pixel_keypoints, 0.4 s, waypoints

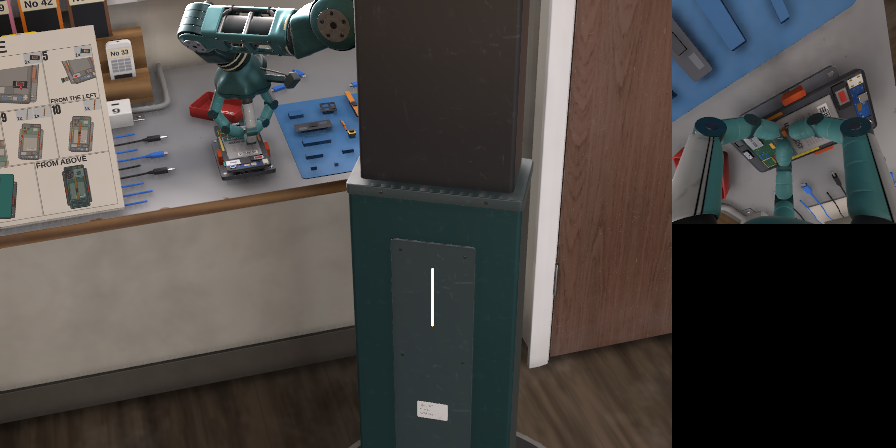R -154 -151 1964, 5 83 55, -72 41 -56, 13, tips 0 -15 137, 13 8 136, -13 7 136. Base. Camera 979, -5 -83 -55

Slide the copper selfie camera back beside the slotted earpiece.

R404271504419357505402369504t500500500i500501500m500500500 B500500500
